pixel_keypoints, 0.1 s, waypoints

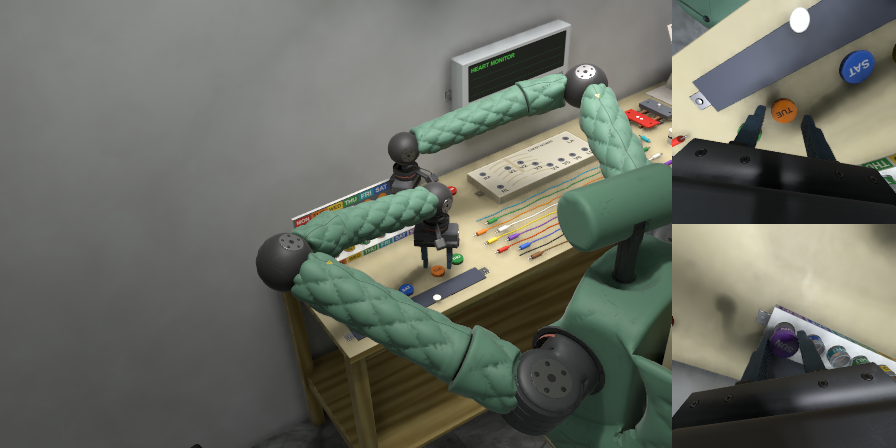R 209 -39 2015, 12 79 60, -40 59 -70, 37. L 269 104 1868, 12 79 60, -97 -3 23, 51. Base. Camera 1279, -12 -79 -61

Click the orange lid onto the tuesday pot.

R569426500573472498569485502 L598511505586562504613564504 B500500500
